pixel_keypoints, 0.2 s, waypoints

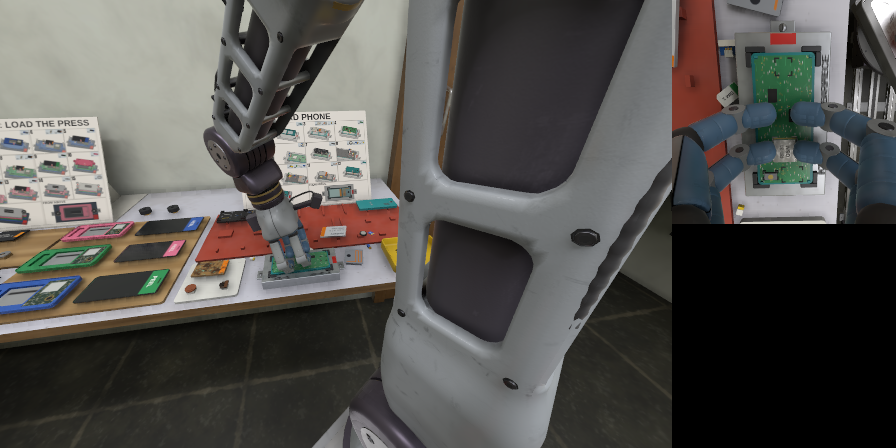R -78 76 484, 27 78 56, 17 54 -83, 10, tips 18 -13 131, 18 13 130, -18 15 131, -18 -15 131. Base. Head -41 34. Camera 368, 0 -83 -56

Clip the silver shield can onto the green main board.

R440487506463548500463559511t500500500i500500500m500482490r500517490 B500500500
